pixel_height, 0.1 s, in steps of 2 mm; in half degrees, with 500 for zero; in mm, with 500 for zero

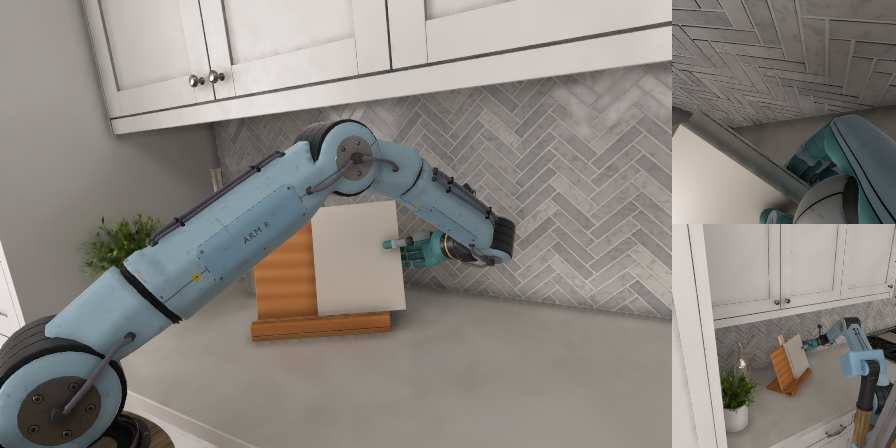R 88 288 952, -98 5 19, 20 33 92, 16, tips 15 30 124, 16 60 125, 4 61 125, -13 61 121, -29 62 110. Camera 1362, -3 23 97, 99 11 0

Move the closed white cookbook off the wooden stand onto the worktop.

R388235547499500500485t506541479i504477490m501488495r500496499l501497499
